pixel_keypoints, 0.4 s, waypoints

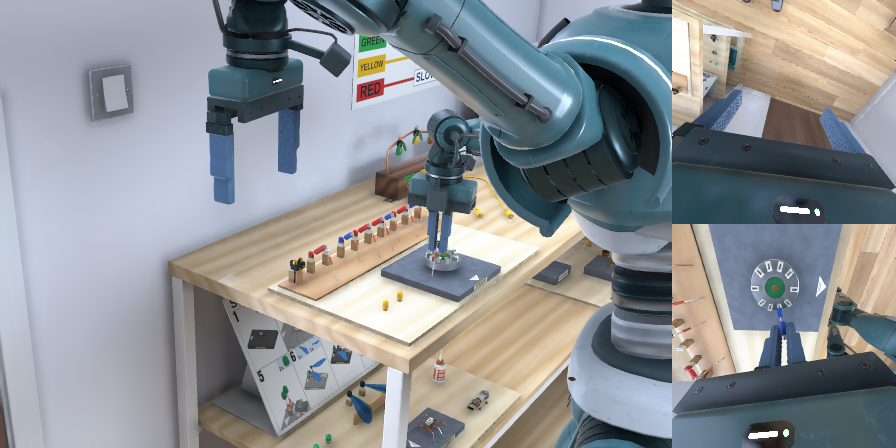R 182 35 1421, -4 93 36, 92 17 -34, 9. L -85 -52 861, -4 93 37, -48 31 -82, 110. Base. Camera 647, 3 -93 -37

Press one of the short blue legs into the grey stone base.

R605441503594534502605537504 B500500500
